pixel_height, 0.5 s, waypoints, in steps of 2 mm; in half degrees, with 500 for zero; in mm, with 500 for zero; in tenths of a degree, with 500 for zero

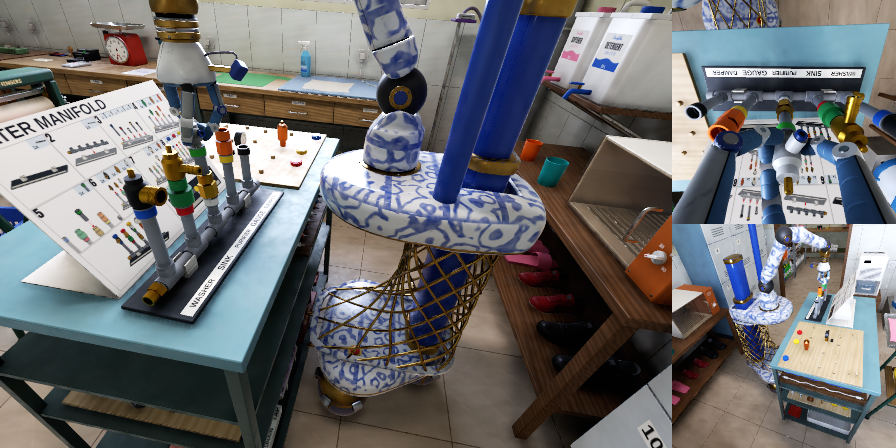R -232 206 540, 1 100 -1, -66 0 -76, 19, tips 0 -9 140, 2 25 141, -12 -16 136. Base. Camera 1235, 3 58 82, 100 -6 0

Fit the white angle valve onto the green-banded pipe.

R197135515501500501507t500492501i508502502m492506501 B500500500
